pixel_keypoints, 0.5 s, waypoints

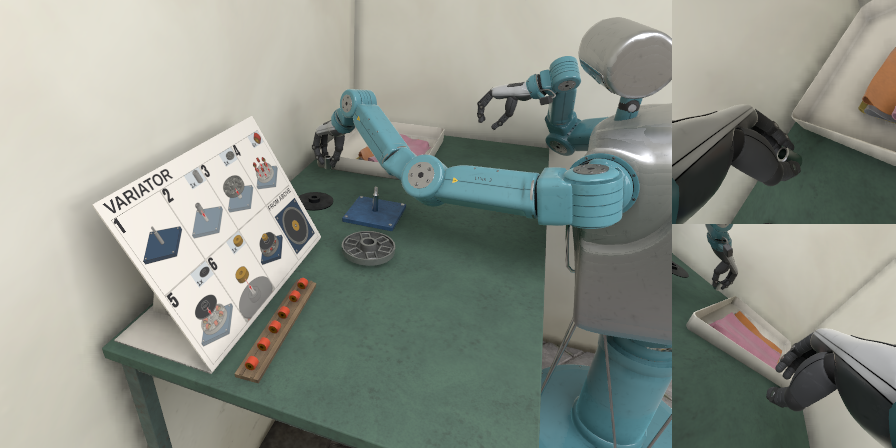R 430 -289 1339, -29 71 64, -79 -56 27, 24, tips 15 27 124, 21 66 125, 4 66 125. L -21 -177 1313, -6 83 56, 70 44 -57, 15, tips 15 -30 124, 21 -60 125, 4 -59 126. Base. Camera 565, 0 -86 -50

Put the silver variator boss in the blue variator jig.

R673289500t500500500m500499500 L505343475504408479499404473t501490498i499506498m501505498
